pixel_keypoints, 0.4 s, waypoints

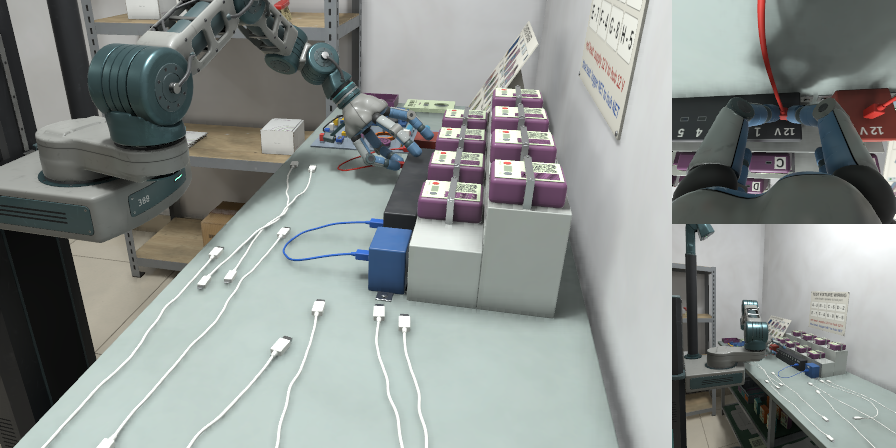R 137 -141 1255, 66 75 9, 72 -66 22, 82, tips 0 -18 157, 16 0 156, 0 83 158, -87 0 158. Base. Camera 1276, -1 -90 -44

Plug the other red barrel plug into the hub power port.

R526338499544426498581376500t500488499i507500499m500500500r500500500 B500500501
